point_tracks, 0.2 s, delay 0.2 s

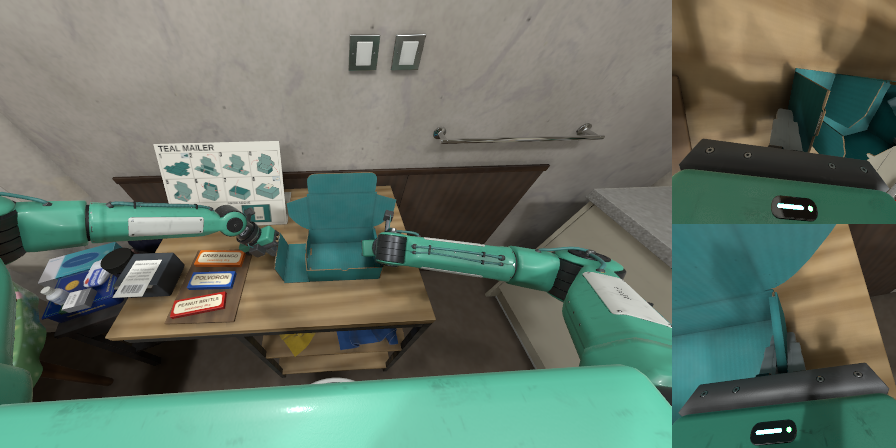R 130 77 757, -3 8 100, 100 -4 3, 9. L -186 103 741, 46 54 70, 88 -33 -33, 0. Base. Camera 646, 0 -67 -74
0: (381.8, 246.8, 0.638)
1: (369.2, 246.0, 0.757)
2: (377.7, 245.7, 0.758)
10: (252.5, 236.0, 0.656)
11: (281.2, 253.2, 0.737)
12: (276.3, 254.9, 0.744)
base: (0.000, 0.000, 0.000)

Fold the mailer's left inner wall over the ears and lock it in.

0: (380.8, 248.8, 0.645)
1: (369.0, 247.7, 0.764)
2: (376.0, 247.5, 0.765)
10: (260.8, 230.2, 0.612)
11: (287.6, 245.7, 0.707)
12: (282.1, 246.9, 0.713)
